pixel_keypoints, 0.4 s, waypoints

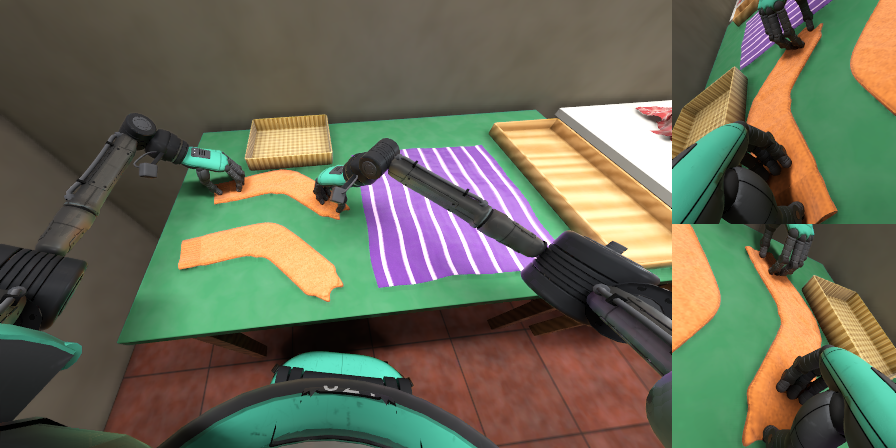R -14 -53 601, -1 57 82, -79 -51 34, 37, tips 15 21 125, 21 73 125, 4 73 125, -12 74 122, -27 76 109. L -306 -99 637, 4 56 82, -95 27 -14, 37, tips 14 -21 124, 21 -73 125, 4 -73 125, -12 -74 122, -27 -76 109. Base. Head 5 47. Camera 475, -1 -58 -82

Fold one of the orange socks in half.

R493420513500477514487464508t500504500i500495500m500495500r500495500l500495500 L373396510386451509402444507t501496500i500504500m500505500r500505500l500505500 B500500500 E501499
